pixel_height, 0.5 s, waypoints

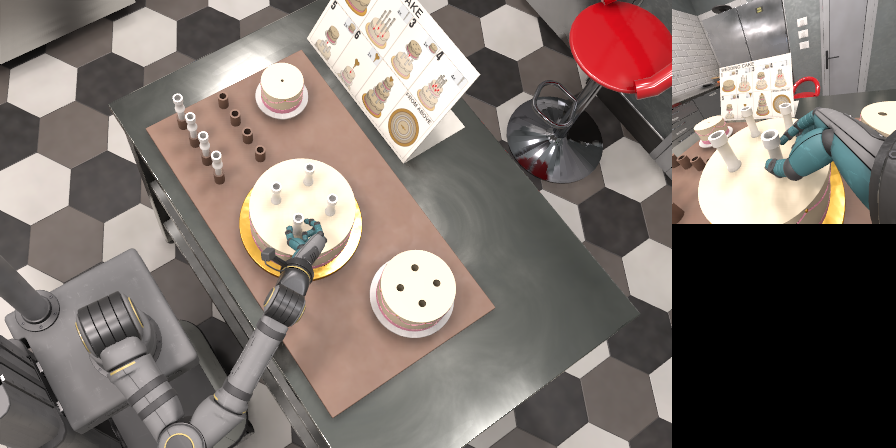R 41 1412 573, -35 55 76, 90 -3 44, 15, tips 13 20 104, 13 59 105, 6 37 60. Base. Camera 1570, 8 92 38, 100 -8 0

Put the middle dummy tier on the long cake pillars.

R329244175478507494530t500479500i500520500m500500501 B500500500
